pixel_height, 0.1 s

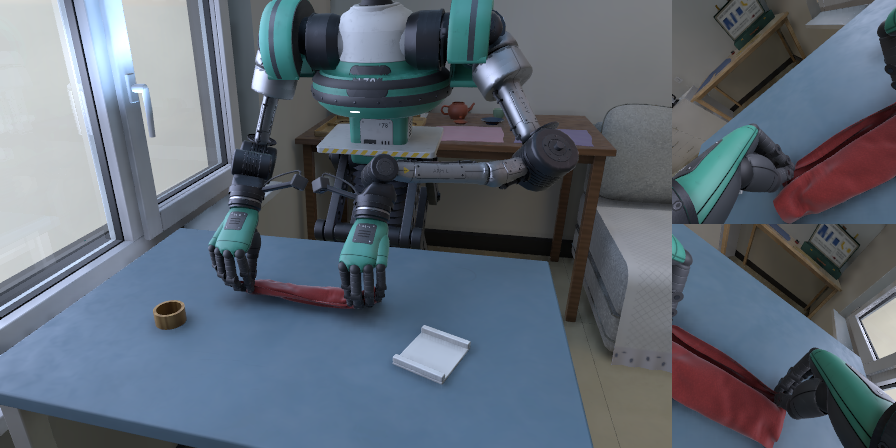R -172 447 791, 5 100 -1, -30 1 -95, 0, tips 14 40 125, 20 50 126, 5 50 125, -13 47 122, -28 49 110. L 18 447 731, -2 100 1, 29 -1 96, 0, tips 15 -42 125, 21 -47 125, 4 -49 126, -13 -47 121, -28 -49 109. Base. Camera 478, -1 39 92, 100 3 0

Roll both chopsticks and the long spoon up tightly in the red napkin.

R249276042500500500501t503523490i500485494m500496498r500500500l500500500 L354291042500500500500t503477490i498511496m501507497r500500500l500500500 B500500500
